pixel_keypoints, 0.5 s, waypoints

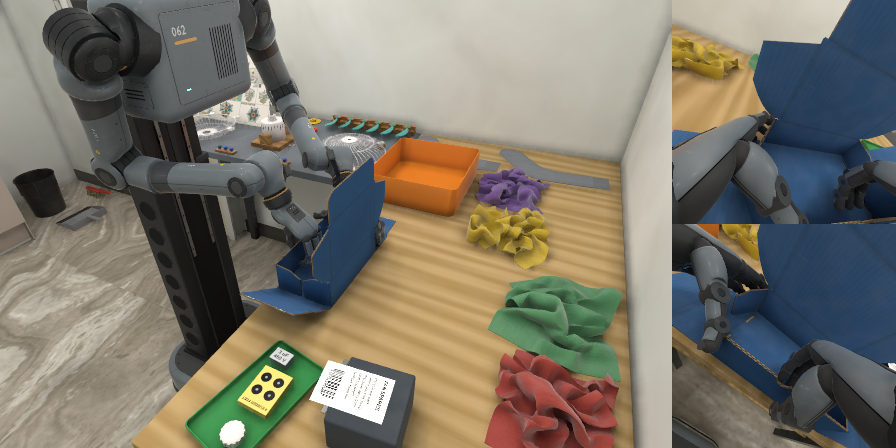R -82 65 983, -11 78 61, 87 38 -32, 29, tips 17 24 123, 26 70 125, 6 70 124, -15 69 121. L 23 19 1028, -40 86 -31, -91 -35 21, 96, tips 17 37 106, 32 -130 106, 6 -131 107, -20 -131 104. Base. Camera 639, -4 -83 -55

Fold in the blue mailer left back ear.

R467462482453517486475532482t500492501i501508500m500508500r499508500 L526453504487501504529524503t493499500i500501501m500501501r500500500 B500500500
